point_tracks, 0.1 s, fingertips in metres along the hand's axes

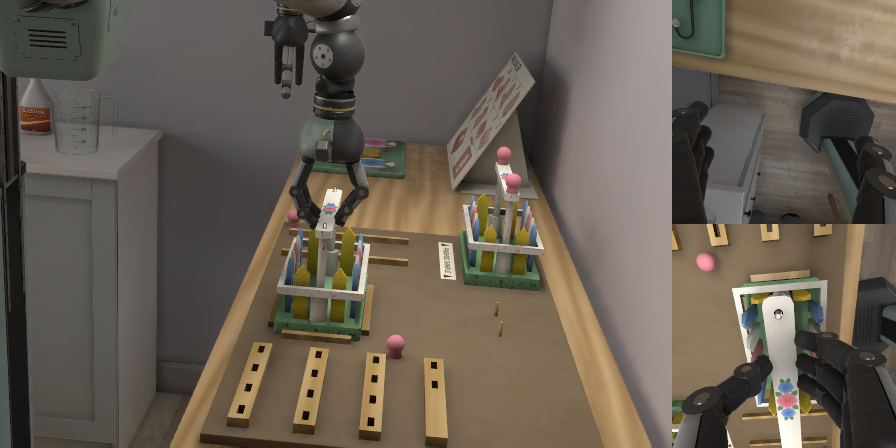R -13 -15 1444, -6 94 32, -99 -9 6, 19, tips 0 -19 145, 23 17 146, 0 17 147, -23 18 146. L -104 -298 2116, -6 94 32, 2 33 -95, 126, tips 0 76 145, 23 -74 147, 0 -74 147, -23 -74 147. Base. Camera 631, 7 -95 -32
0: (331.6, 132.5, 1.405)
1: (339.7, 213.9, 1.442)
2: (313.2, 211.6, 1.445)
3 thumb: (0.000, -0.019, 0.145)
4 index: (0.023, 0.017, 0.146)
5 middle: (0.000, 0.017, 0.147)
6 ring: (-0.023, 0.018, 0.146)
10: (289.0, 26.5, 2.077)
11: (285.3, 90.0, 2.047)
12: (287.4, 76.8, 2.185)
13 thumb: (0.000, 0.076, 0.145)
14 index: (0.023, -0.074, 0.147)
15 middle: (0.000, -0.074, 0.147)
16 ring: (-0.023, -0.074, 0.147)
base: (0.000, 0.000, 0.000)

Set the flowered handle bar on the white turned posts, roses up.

0: (331.6, 133.3, 1.405)
1: (334.5, 214.2, 1.443)
2: (318.3, 212.8, 1.445)
3 thumb: (0.000, -0.007, 0.141)
4 index: (0.023, 0.014, 0.146)
5 middle: (0.000, 0.010, 0.145)
6 ring: (-0.023, 0.013, 0.145)
10: (289.1, 26.6, 2.077)
11: (285.4, 90.1, 2.047)
12: (287.5, 76.8, 2.185)
